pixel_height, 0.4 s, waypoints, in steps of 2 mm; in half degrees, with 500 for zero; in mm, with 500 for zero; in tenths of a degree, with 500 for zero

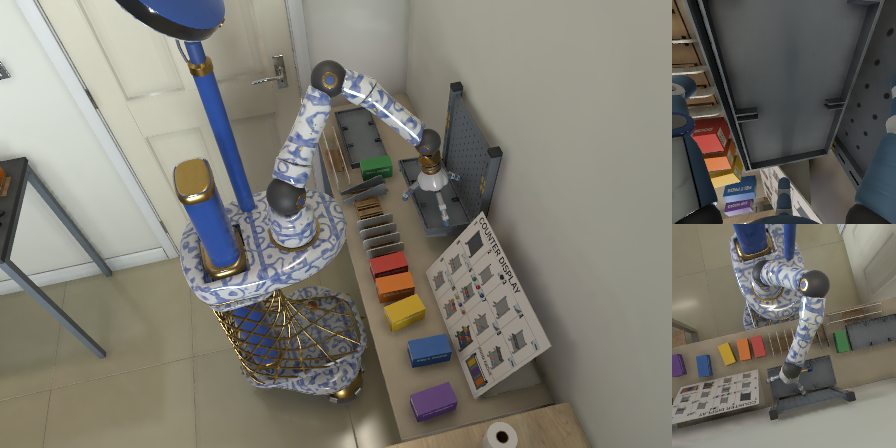R 219 1256 1047, 16 98 -6, 93 -17 -31, 142, tips 0 -99 135, 95 55 129, -86 50 136. Base. Camera 2217, -6 79 61, 100 8 0

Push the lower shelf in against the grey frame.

R435199483499500494500t500500499i495497504m500500500
